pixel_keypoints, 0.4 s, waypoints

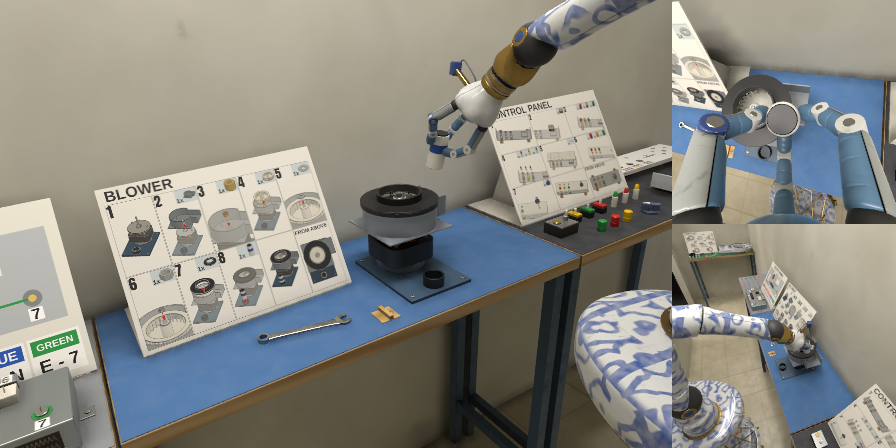R 215 -163 1022, -46 54 70, 89 28 37, 31, tips 0 -25 146, 23 12 146, -17 10 144. Base. Camera 1351, -7 -92 -39

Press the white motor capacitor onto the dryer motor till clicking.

R668353354613416368629425365t501515494i485484490m505496498
